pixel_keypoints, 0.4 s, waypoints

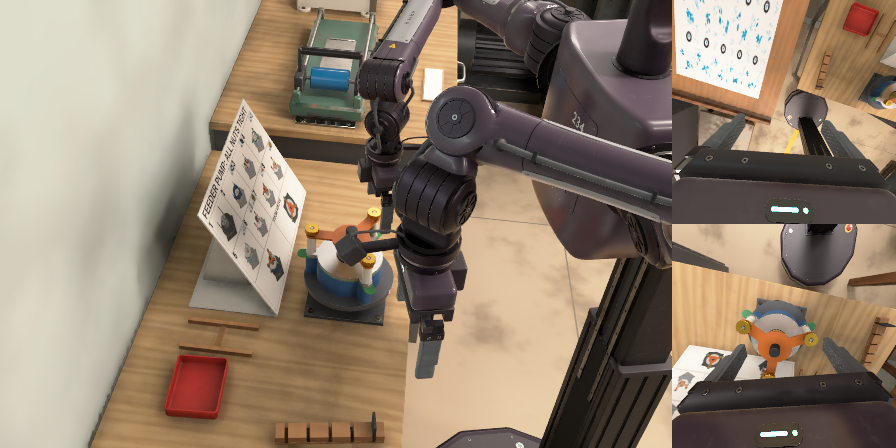R 84 -32 1528, -3 75 66, 16 66 -74, 110. L 94 125 930, -4 75 66, -12 -66 74, 110. Base. Camera 1245, 4 -75 -66

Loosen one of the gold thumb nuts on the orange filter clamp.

R546400501535444500548507500 L588544501567595501588717501 B517547515
